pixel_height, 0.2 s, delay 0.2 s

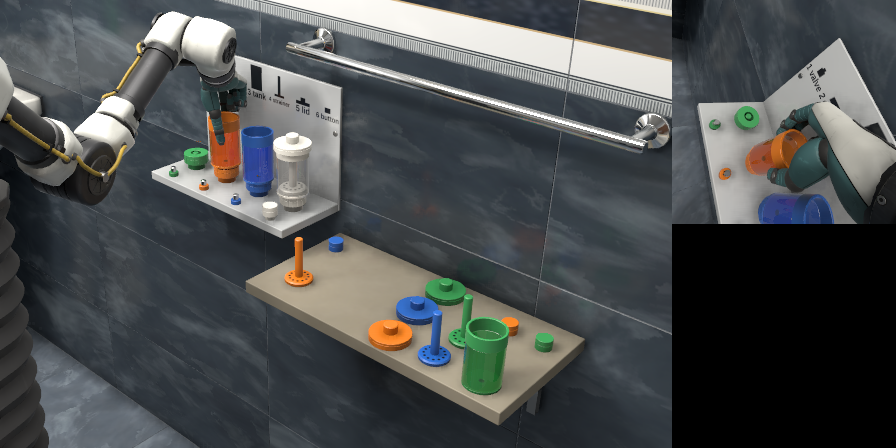R -200 601 1521, 8 100 4, -6 -4 100, 46, tips 14 14 125, 24 73 125, 6 77 126, -11 43 55, -22 42 51. Base. Camera 760, 1 46 89, 100 -2 0

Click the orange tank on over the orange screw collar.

R220131155500500500486t502519497i499492499m500488497r500499501l501499501 B500500500
